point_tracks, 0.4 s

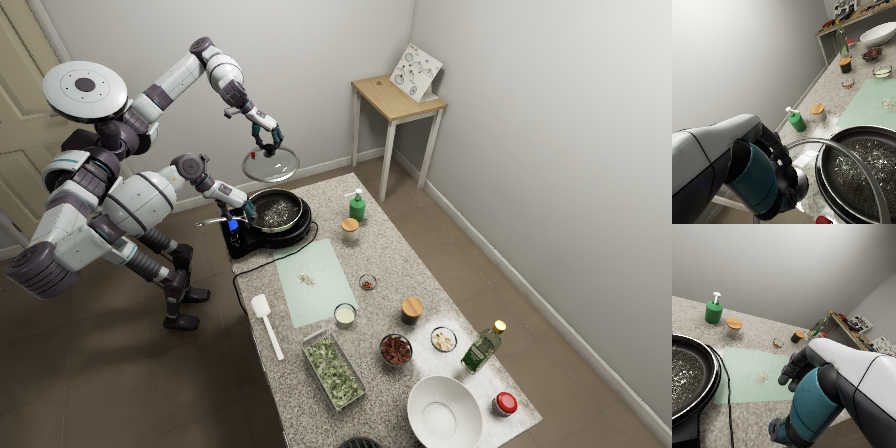R -341 -19 1230, -2 68 74, 98 16 -12, 52, tips 21 22 153, 33 95 155, 9 94 154. L -293 -339 1518, -1 68 73, -99 -8 7, 32, tips 21 -30 153, 34 -82 155, 8 -81 154. Base. Camera 2128, 1 -68 -73
0: (231.1, 192.2, 1.141)
1: (228.3, 215.9, 1.234)
2: (247.8, 219.1, 1.225)
3: (0.021, 0.022, 0.153)
4: (0.033, 0.095, 0.155)
5: (0.009, 0.094, 0.154)
10: (263.6, 120.1, 1.430)
11: (261.6, 144.5, 1.519)
12: (273.4, 145.3, 1.516)
13: (0.021, -0.030, 0.153)
14: (0.034, -0.082, 0.155)
15: (0.008, -0.081, 0.154)
base: (0.000, 0.000, 0.000)

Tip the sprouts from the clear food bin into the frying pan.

0: (231.0, 192.0, 1.141)
1: (228.2, 215.7, 1.234)
2: (247.6, 218.9, 1.225)
3: (0.021, 0.021, 0.153)
10: (263.4, 119.5, 1.429)
11: (263.2, 144.0, 1.518)
12: (271.5, 144.6, 1.515)
13: (0.024, -0.060, 0.143)
14: (0.031, -0.065, 0.149)
15: (0.008, -0.068, 0.149)
base: (0.000, -0.050, 0.009)
